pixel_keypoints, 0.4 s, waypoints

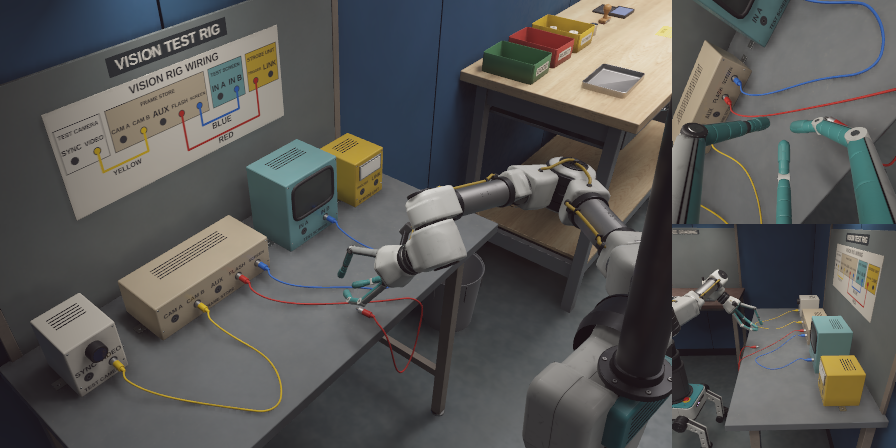R 29 129 1323, -52 31 80, 57 82 6, 25, tips 0 -26 199, 13 8 199, -14 8 199. Base. Camera 1010, -2 -80 -60

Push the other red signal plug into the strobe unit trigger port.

R583577542536592524551617530t500500500i500500500m500500500 B500500500
